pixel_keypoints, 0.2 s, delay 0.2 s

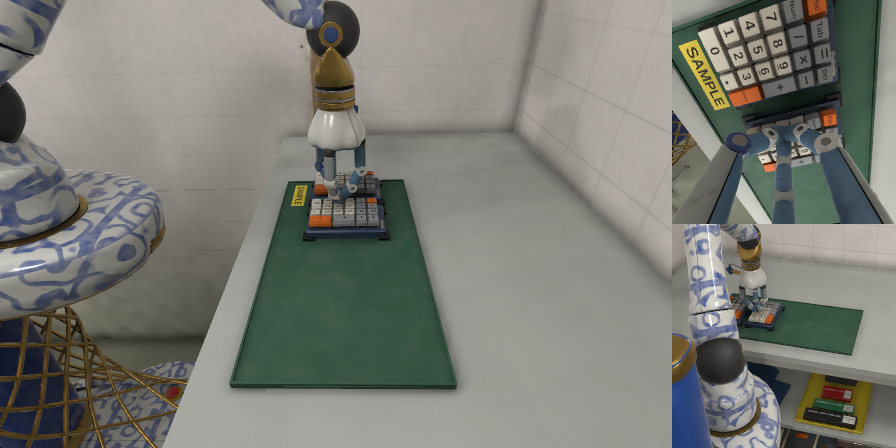R 5 -53 673, 3 85 53, 68 37 -63, 0, tips 0 -7 146, 6 3 146, -6 3 146. Base. Camera 372, -3 -84 -54

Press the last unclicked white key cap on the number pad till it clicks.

R500306430471400505540441362t500428502i566538500m435538500 B500500500
